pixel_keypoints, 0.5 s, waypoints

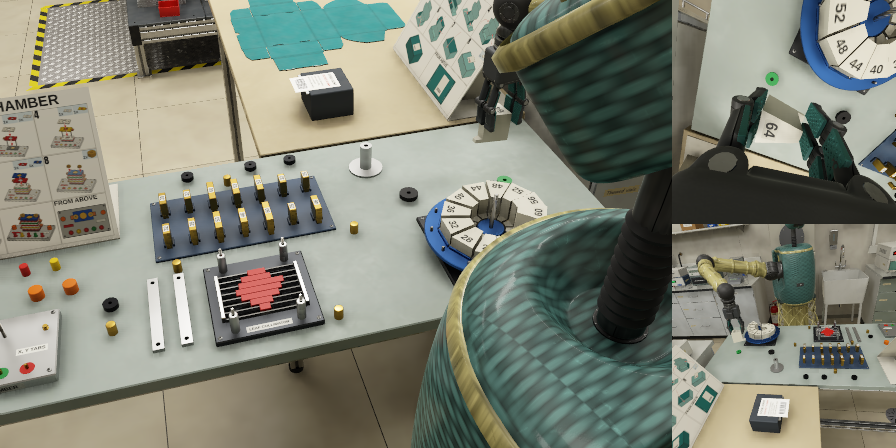R 331 -220 1385, 1 76 65, -91 28 -31, 52. Base. Camera 899, -1 -77 -64

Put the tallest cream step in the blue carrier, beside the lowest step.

R688277401695368394660363417 B500500500
